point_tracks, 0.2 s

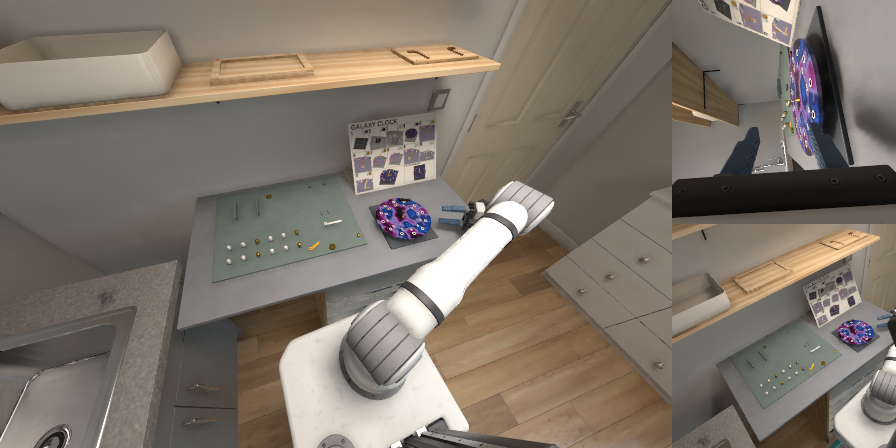R 406 -35 844, -96 -10 25, 13 66 74, 56. Base. Head -21 50. Camera 705, 0 -65 -76
0: (478.6, 216.7, 0.814)
1: (445.2, 206.7, 0.816)
2: (440.6, 220.5, 0.873)
base: (0.000, 0.000, 0.000)
head: (-0.372, 0.869)

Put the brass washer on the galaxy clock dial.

0: (479.5, 215.5, 0.809)
1: (445.9, 205.4, 0.811)
2: (441.2, 219.3, 0.867)
